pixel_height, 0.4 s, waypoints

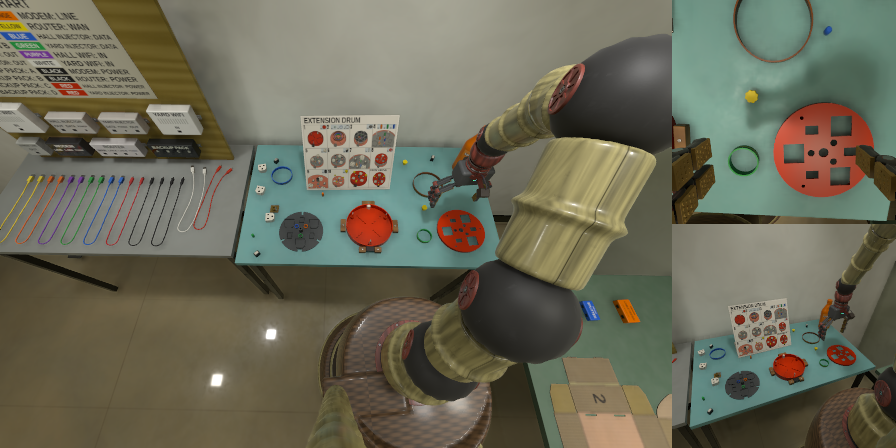R 380 768 476, 0 100 0, 100 0 8, 132. Base. Camera 898, 0 89 45, 100 0 0

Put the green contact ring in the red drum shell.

R447206094
